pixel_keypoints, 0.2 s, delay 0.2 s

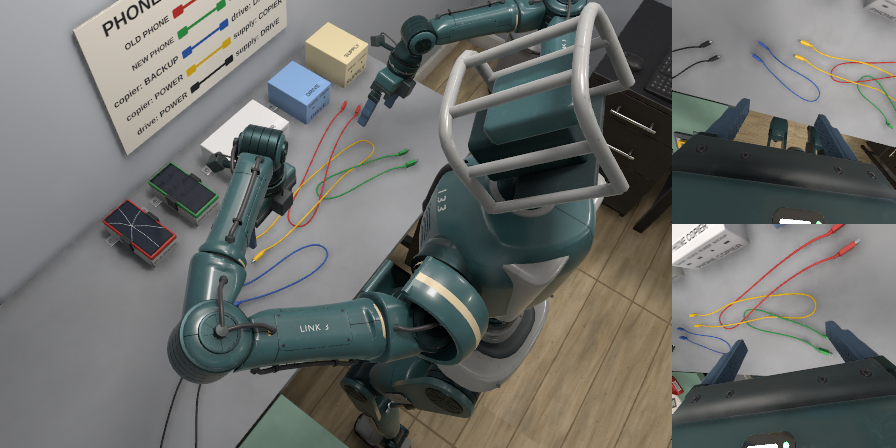R 95 -262 1290, -36 60 72, 55 -48 68, 110. L -122 -5 997, -7 51 85, 54 -70 46, 91. Base. Camera 1122, 5 -52 -85

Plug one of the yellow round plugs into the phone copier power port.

L426446551432482534422520557
